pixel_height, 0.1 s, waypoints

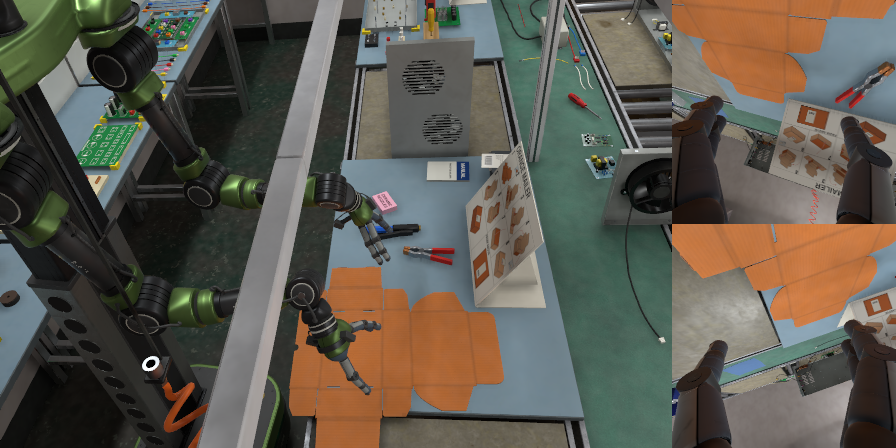R -49 1123 739, 57 81 11, 16 -24 96, 126, tips 0 -74 146, 12 73 147, -12 73 147. L 10 1122 1090, 50 81 -29, 16 24 96, 126, tips 0 74 145, 12 -73 147, -12 -73 147. Base. Camera 1342, -8 69 72, 99 11 0

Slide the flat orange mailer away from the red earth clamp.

R368355219500500500500t500499500i500500500m500500500 L385242220499500500500t500500500i500500500m500500500 B520442551
